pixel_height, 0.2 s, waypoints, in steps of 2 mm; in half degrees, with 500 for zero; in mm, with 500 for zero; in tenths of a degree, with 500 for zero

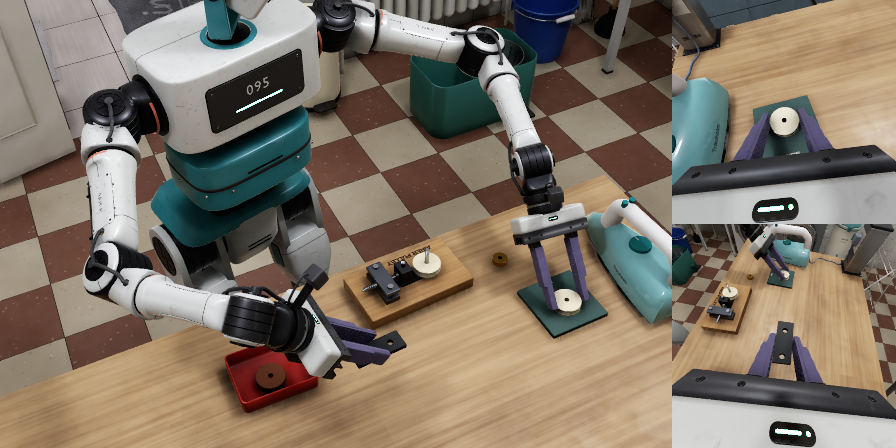R 12 1018 744, 62 71 33, 47 0 -88, 31. L 375 1188 965, 21 70 -68, -95 0 -30, 53. Base. Camera 2078, -3 71 70, 100 4 0

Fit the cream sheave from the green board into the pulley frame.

R372346530500500500469 L566297445500500500490 B500500500
